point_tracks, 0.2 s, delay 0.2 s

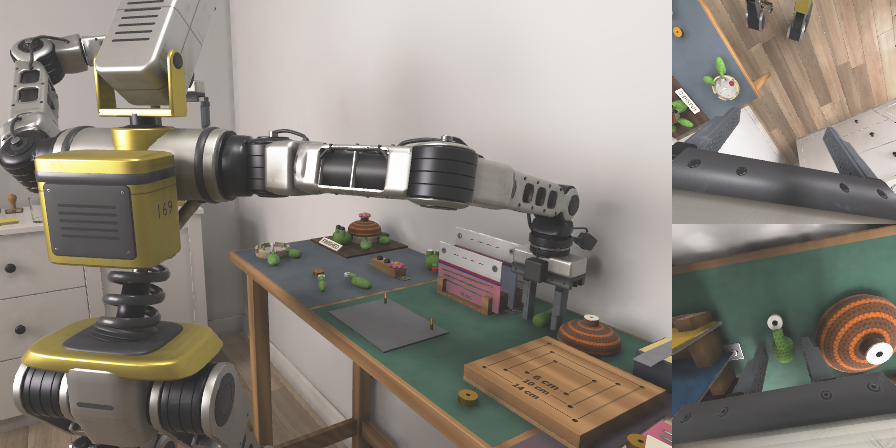R 367 166 879, 0 97 23, 57 19 -80, 44. L -372 -220 1193, 0 97 23, -99 -4 16, 110. Base. Camera 383, 0 -97 -23
0: (548.2, 251.5, 0.851)
1: (525.3, 310.2, 0.905)
2: (558.0, 322.6, 0.854)
10: (177.2, 80.1, 1.165)
11: (156.0, 131.5, 1.204)
12: (206.3, 132.0, 1.183)
base: (0.000, 0.000, 0.000)

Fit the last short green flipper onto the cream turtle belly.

0: (548.2, 251.4, 0.851)
1: (531.6, 312.5, 0.895)
2: (551.1, 319.9, 0.864)
10: (177.2, 80.2, 1.165)
11: (155.9, 131.6, 1.204)
12: (206.3, 132.1, 1.183)
